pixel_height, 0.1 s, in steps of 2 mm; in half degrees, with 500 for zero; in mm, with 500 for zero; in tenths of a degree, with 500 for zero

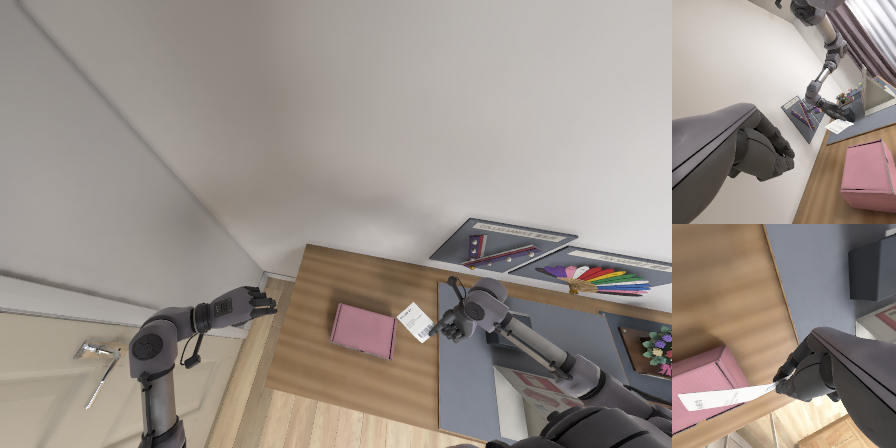R 308 790 49, -75 50 -44, 58 81 -6, 0, tips 12 42 125, 21 49 125, 5 44 67, -12 41 59, -27 39 54. L -170 618 91, 58 79 19, -75 62 -25, 0, tips 15 -41 124, 21 -51 126, 5 -49 125, -12 -42 60, -27 -38 55. Base. Camera 1722, 0 87 49, 100 0 0

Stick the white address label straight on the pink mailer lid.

R424332465492517505501t504511497i499488495m500500498r500501498l500501499 L270309552t501497499i500503499m500501500r500500500l500500500 B500500500
